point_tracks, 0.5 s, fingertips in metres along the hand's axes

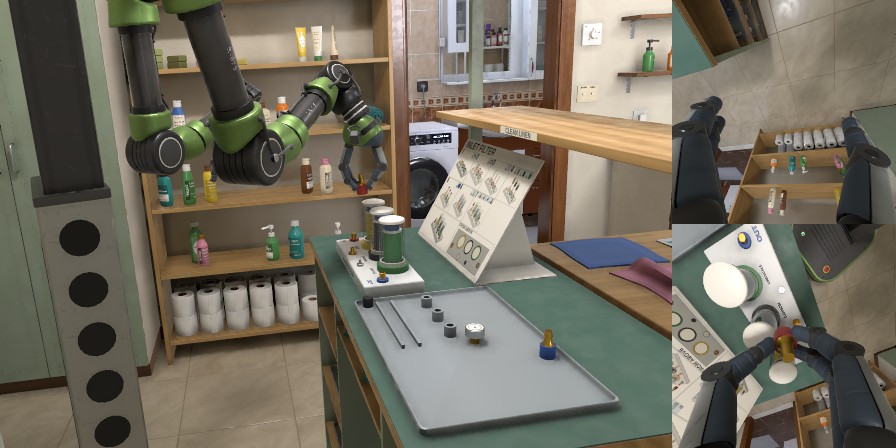R 61 -94 1361, 1 96 27, -98 -4 18, 14, tips 0 -16 145, 12 16 147, -12 14 146. L -283 -141 1706, 15 90 41, -97 7 21, 126, tips 0 75 145, 12 -74 147, -12 -74 147. Base. Camera 1345, -5 -96 -26
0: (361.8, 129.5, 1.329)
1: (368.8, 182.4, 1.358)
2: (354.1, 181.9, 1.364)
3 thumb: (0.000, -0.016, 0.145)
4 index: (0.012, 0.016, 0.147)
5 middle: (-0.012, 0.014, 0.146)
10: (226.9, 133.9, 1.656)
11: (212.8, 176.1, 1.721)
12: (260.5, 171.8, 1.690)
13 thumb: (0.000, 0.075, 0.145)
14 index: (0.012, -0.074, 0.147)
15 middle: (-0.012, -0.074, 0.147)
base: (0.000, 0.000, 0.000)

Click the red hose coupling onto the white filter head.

0: (353.7, 140.4, 1.466)
1: (357.3, 188.0, 1.497)
2: (349.3, 188.0, 1.498)
3 thumb: (0.000, 0.001, 0.137)
4 index: (0.012, 0.000, 0.141)
5 middle: (-0.012, -0.001, 0.139)
10: (226.9, 133.9, 1.656)
11: (212.8, 176.1, 1.721)
12: (260.5, 171.9, 1.690)
